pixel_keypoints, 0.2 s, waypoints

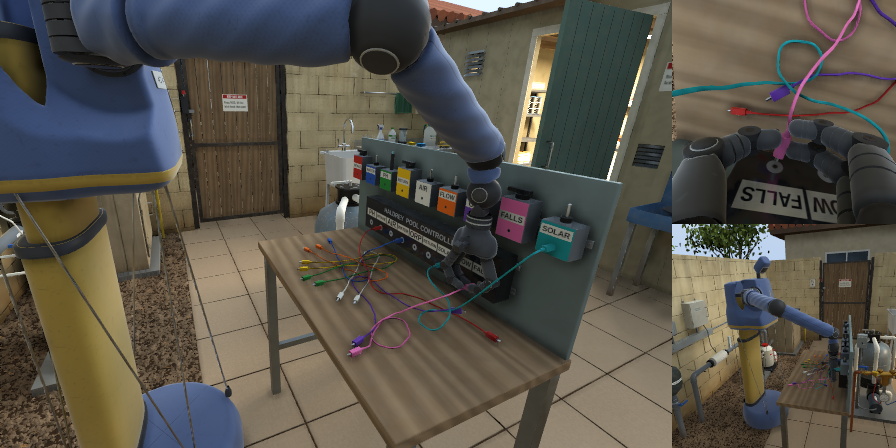R 346 173 895, -2 94 33, -56 -29 77, 5, tips 0 -14 158, 15 14 157, -15 13 160. Base. Camera 550, 2 -94 -33

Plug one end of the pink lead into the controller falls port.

R638533505634597508629593501t500519487i500490495m500482490 B500500500
